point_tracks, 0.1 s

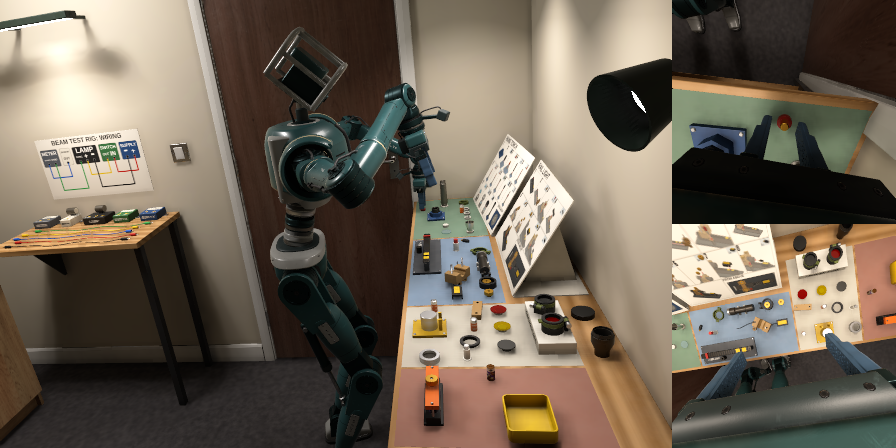R 242 -126 1321, 41 87 27, -13 35 -93, 110. L 359 -80 2145, 13 93 34, 28 -36 89, 34. Base. Camera 723, -14 -93 -34
0: (412.4, 130.5, 1.288)
1: (428.8, 167.3, 1.381)
2: (430.7, 180.7, 1.261)
10: (419.3, 175.8, 2.105)
11: (422.4, 201.5, 2.170)
12: (420.7, 205.8, 2.121)
base: (0.000, 0.000, 0.000)

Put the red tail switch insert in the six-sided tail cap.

0: (412.4, 130.5, 1.288)
1: (428.8, 167.3, 1.381)
2: (430.7, 180.7, 1.260)
10: (419.3, 175.8, 2.105)
11: (421.9, 202.5, 2.157)
12: (421.0, 204.7, 2.133)
